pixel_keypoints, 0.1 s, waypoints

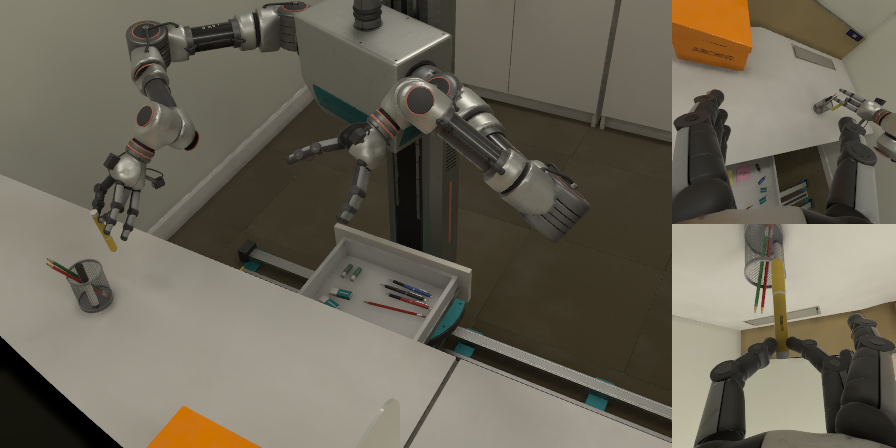R -508 -22 1663, -55 83 9, 64 48 -61, 8, tips 0 -16 145, 23 77 145, 0 10 146, -23 77 146. L -31 -69 1428, -72 69 10, -65 -72 23, 126, tips 0 76 145, 23 -74 147, 0 -74 147, -23 -74 147. Base. Camera 1563, -8 -74 -67

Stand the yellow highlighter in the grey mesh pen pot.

R275421507244486504248492508t500519491i500500500m500472484r500501500 B500500500
